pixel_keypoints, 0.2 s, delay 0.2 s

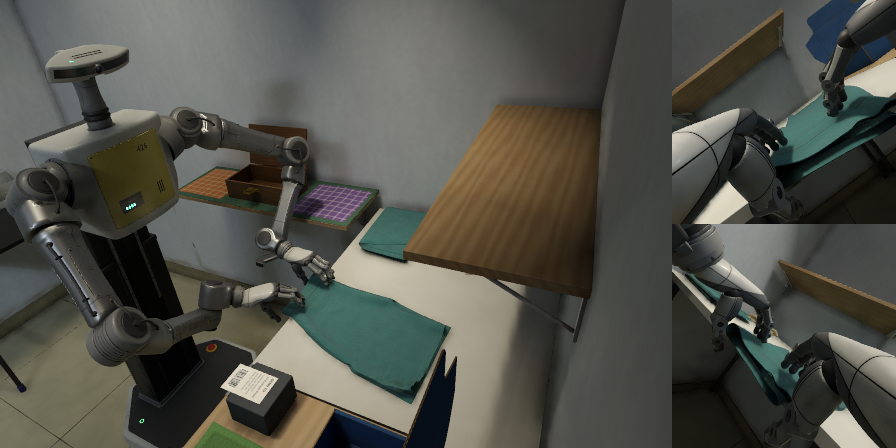R -145 260 1342, 65 63 43, 76 -59 -28, 83, tips 10 1 134, 25 100 136, 7 101 136, -11 102 131. L -58 197 1426, 55 82 13, -62 31 72, 78, tips 11 -4 134, 25 -98 135, 6 -99 135, -11 -99 132. Base. Camera 904, -10 -85 -52

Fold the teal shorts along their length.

R431590513447636512471610512t500500500i500500500m500500500r500499500 L462545498473594501492583496t500500500i500500500m500501501r500500500 B500500500
